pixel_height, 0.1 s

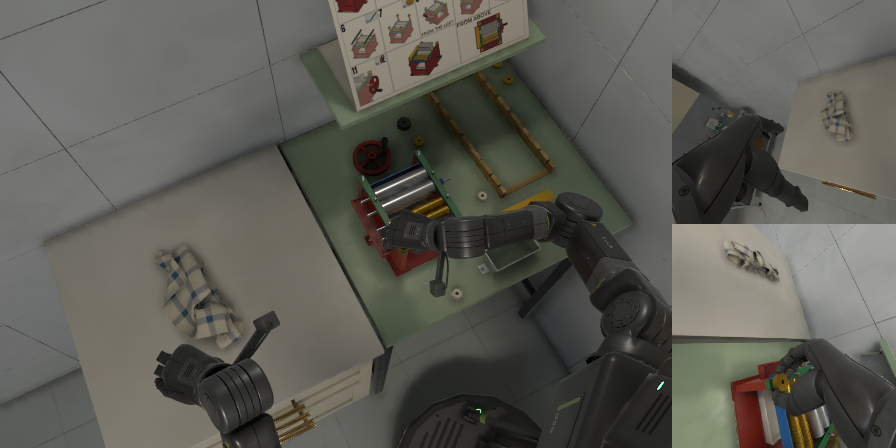R 106 1179 487, 6 97 23, -95 -2 32, 23, tips 14 27 124, 24 65 125, 6 65 125, -10 43 56, -22 42 51. L -233 942 173, 0 100 0, 89 0 -45, 96, tips 15 12 123, 21 -106 124, 4 -106 125, -13 -107 122, -28 -104 102. Base. Camera 1329, -3 91 42, 100 3 0

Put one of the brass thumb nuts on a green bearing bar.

R403244150500500500508t501495500i500506500m500505500r500499501l501499501 L207374387500500500500 B500500500
